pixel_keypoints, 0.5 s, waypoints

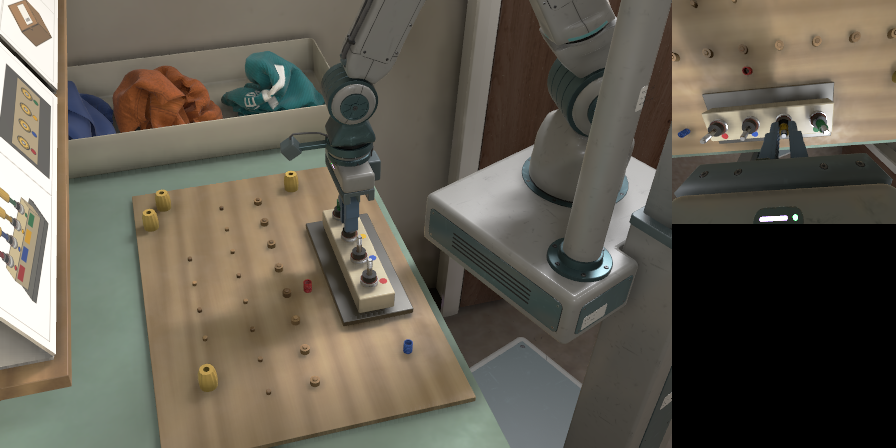R 21 -7 1241, 1 78 63, -26 -60 76, 12. Base. Camera 867, 0 -78 -63

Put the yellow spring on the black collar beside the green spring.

R512401502514503503509488500 B500500500
